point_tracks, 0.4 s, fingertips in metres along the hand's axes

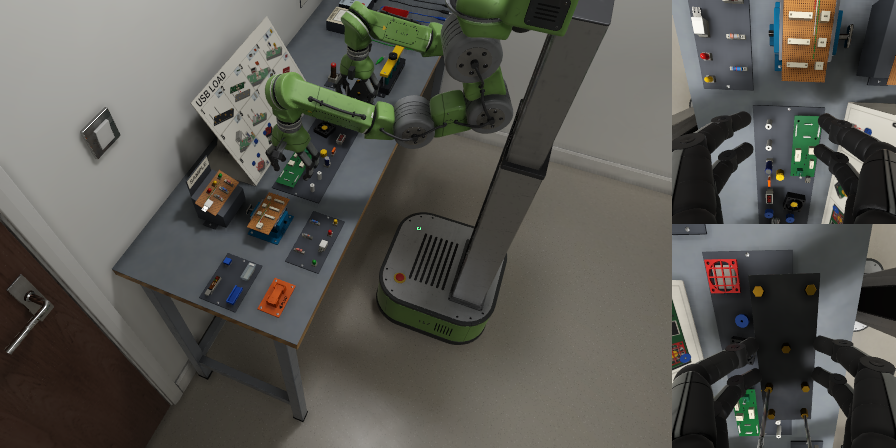R 60 -377 1516, 0 58 82, 92 31 -22, 53, tips 18 -32 146, 18 37 146, -18 37 146, -18 -32 146. L -111 -152 1350, 0 58 82, -92 -31 22, 67, tips 18 42 146, 18 -41 147, -18 -41 147, -18 41 147. Base. Camera 1997, -1 -58 -81
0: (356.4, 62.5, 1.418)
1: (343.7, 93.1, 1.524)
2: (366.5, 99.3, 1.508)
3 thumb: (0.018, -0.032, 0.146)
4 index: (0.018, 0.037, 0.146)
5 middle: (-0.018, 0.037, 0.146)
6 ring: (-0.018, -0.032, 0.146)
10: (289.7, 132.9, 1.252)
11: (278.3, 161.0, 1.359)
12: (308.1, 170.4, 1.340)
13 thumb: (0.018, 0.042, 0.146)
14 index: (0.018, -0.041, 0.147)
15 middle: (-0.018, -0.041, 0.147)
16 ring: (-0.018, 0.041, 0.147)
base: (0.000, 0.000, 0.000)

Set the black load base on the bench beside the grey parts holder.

0: (355.9, 61.9, 1.418)
1: (345.6, 93.3, 1.522)
2: (363.7, 98.2, 1.509)
3 thumb: (0.018, 0.006, 0.129)
4 index: (0.018, -0.018, 0.118)
5 middle: (-0.018, -0.019, 0.119)
6 ring: (-0.018, 0.020, 0.117)
10: (289.1, 132.9, 1.253)
11: (277.8, 161.0, 1.360)
12: (307.7, 170.3, 1.341)
13 thumb: (0.018, 0.041, 0.147)
14 index: (0.018, -0.042, 0.147)
15 middle: (-0.018, -0.042, 0.147)
16 ring: (-0.018, 0.042, 0.147)
base: (-0.077, -0.004, 0.006)
